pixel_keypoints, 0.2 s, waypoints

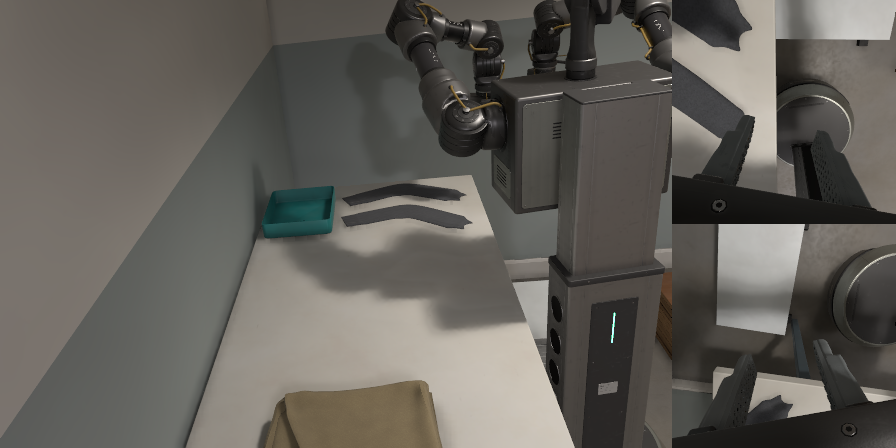R 632 -347 1967, 11 89 44, 34 38 -86, 50. L 445 -262 1887, 12 90 43, 96 2 -29, 50. Base. Camera 867, -11 -89 -43

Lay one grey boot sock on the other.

R706271499699325499713333499 L650305499663365499639366499 B542500500
